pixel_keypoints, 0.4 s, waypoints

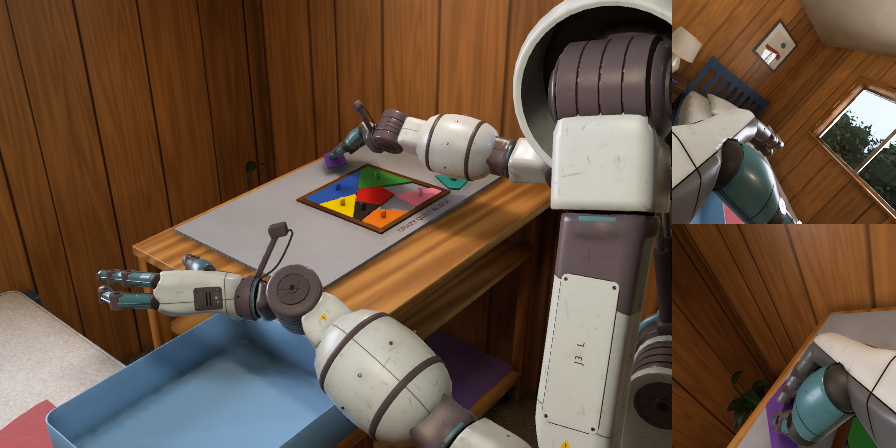R 4 -190 2054, -73 43 54, 37 -42 83, 0, tips 21 43 152, 25 72 155, 9 54 87. L -287 74 1200, -66 -17 74, 75 -19 63, 119, tips 21 14 152, 30 -130 154, 6 -130 154. Base. Camera 865, -4 -88 -48

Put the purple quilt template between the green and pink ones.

R544357467511387480516384478t502513496i502487496m500500494 L355596500 B500500500
